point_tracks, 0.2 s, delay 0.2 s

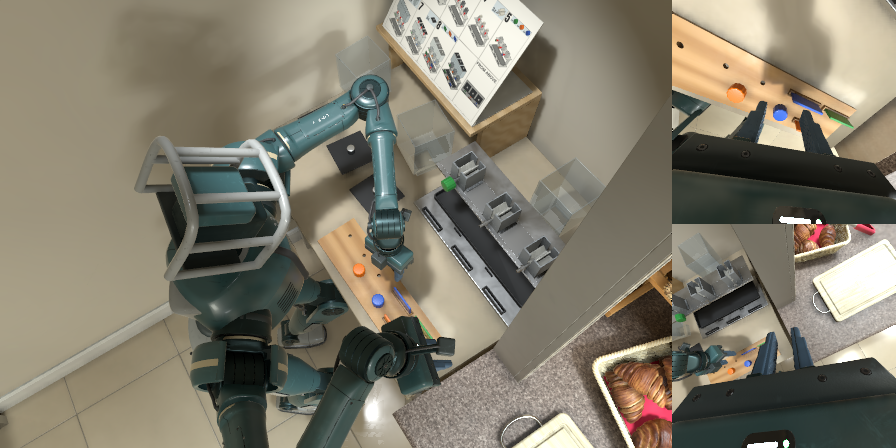R 177 222 928, 64 19 74, 26 86 -45, 20. L 131 111 1348, 10 53 84, 72 55 -43, 47. Base. Camera 1392, -11 -42 -90
0: (400.5, 353.6, 0.839)
1: (435.6, 343.4, 0.937)
2: (443.9, 366.4, 0.919)
10: (387.7, 244.1, 1.247)
11: (399.0, 276.5, 1.334)
12: (378.3, 260.6, 1.363)
base: (0.000, 0.000, 0.000)

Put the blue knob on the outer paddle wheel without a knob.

0: (400.5, 353.8, 0.839)
1: (435.6, 343.5, 0.938)
2: (443.8, 366.5, 0.920)
10: (388.7, 257.1, 1.275)
11: (391.2, 293.3, 1.355)
12: (369.8, 277.8, 1.378)
